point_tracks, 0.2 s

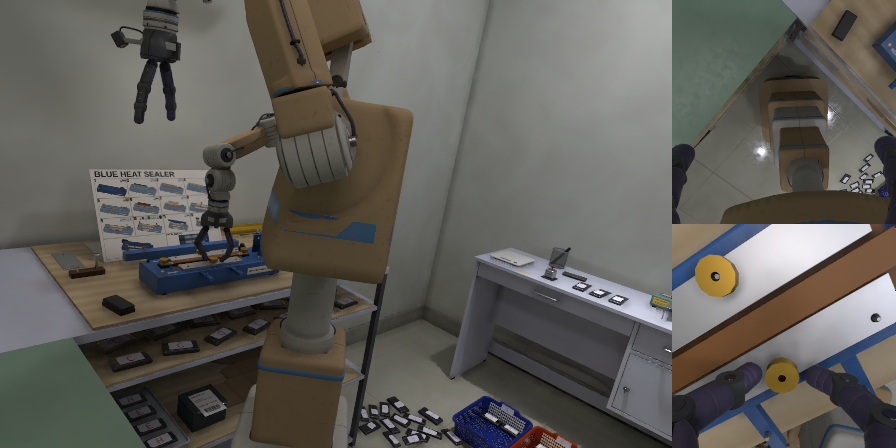R -366 99 1400, -14 96 25, 97 9 22, 31, tips 0 -24 146, 0 23 146. L -337 -205 874, -15 96 25, 3 -25 97, 126, tips 0 75 146, 0 -74 147. Base. Camera 600, 15 -96 -25
0: (216.3, 217.8, 1.369)
1: (204.4, 255.5, 1.394)
2: (221.7, 256.7, 1.406)
3: (0.000, -0.024, 0.146)
4: (0.000, 0.023, 0.146)
10: (158.7, 46.3, 0.843)
11: (169.9, 112.9, 0.944)
12: (138.4, 114.7, 0.803)
13: (0.000, 0.075, 0.146)
14: (0.000, -0.074, 0.147)
base: (0.000, 0.000, 0.000)

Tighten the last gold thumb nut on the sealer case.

0: (216.3, 217.7, 1.369)
1: (205.3, 257.0, 1.383)
2: (220.8, 255.2, 1.416)
3: (0.000, -0.023, 0.146)
10: (158.5, 46.3, 0.843)
11: (169.8, 112.8, 0.944)
12: (138.2, 114.7, 0.803)
